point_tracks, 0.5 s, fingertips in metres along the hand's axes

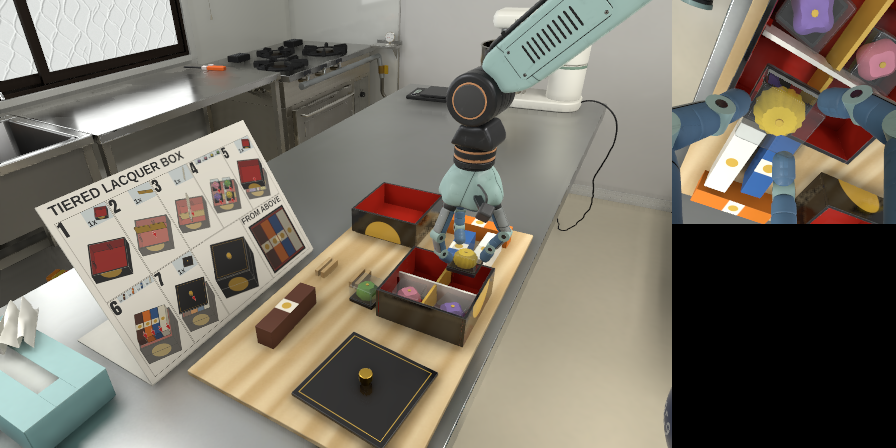R 210 40 781, 4 87 50, -85 -23 48, 52, tips 0 -33 146, 29 17 146, -30 17 146. Base. Camera 553, -4 -87 -50
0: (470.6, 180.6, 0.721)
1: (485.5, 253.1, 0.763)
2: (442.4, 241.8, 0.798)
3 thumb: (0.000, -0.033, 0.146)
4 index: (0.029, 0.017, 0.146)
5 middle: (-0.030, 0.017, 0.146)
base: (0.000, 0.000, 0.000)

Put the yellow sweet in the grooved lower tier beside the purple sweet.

0: (464.7, 201.6, 0.733)
1: (475.6, 269.9, 0.781)
2: (441.9, 261.0, 0.807)
3 thumb: (0.000, -0.028, 0.145)
4 index: (0.021, 0.012, 0.144)
5 middle: (-0.022, 0.013, 0.144)
